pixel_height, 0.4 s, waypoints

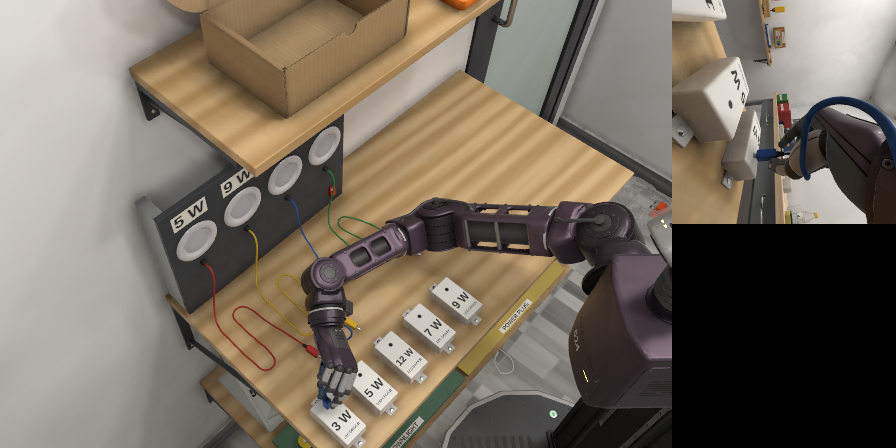R -6 1068 424, -33 65 -69, 62 -40 -68, 9, tips 13 24 105, 13 54 105, 6 36 63, -8 34 55, -18 33 50. Base. Camera 1132, 1 81 59, 100 -1 0

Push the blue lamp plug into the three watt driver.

R326396063500500500492t500504499i501492500m500500500r500500500l501500500 B500500500
